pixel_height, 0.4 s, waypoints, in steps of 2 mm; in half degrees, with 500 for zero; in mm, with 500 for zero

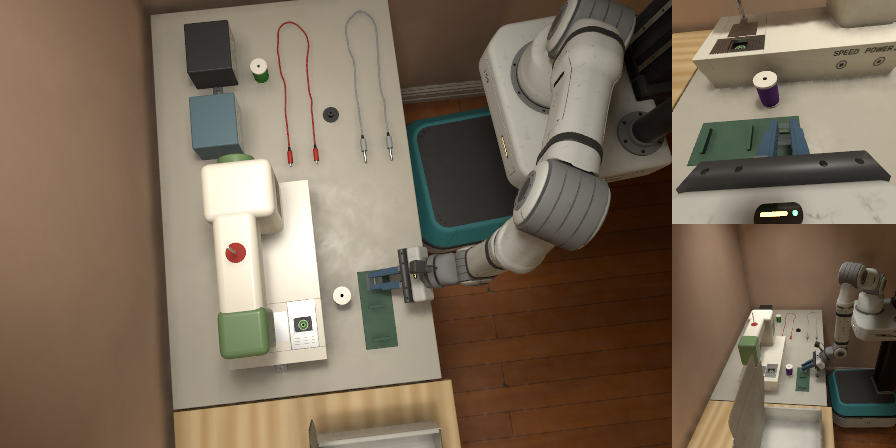R 90 1177 87, -81 58 -9, -11 -1 99, 15. Camera 1968, 0 98 18, 100 0 0

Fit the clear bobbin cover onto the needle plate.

R378287424502500499497
